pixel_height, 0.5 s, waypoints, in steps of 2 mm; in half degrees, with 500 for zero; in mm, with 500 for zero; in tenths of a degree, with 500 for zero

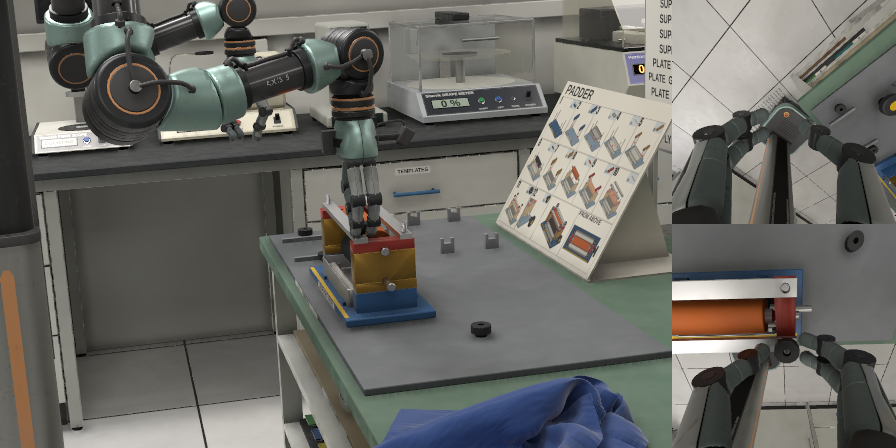R 13 358 1524, 0 100 0, 22 0 -98, 32, tips 0 -25 145, 12 24 146, -12 25 146. L -191 314 2148, 0 100 0, 83 0 -55, 32, tips 0 25 146, 12 -24 147, -12 -24 147. Base. Camera 1332, -1 23 97, 100 5 0

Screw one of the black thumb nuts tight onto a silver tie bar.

R357221487500368500499t500500500i500500500m500499501 L245131509500500500499i500499500m500500500 B500500500
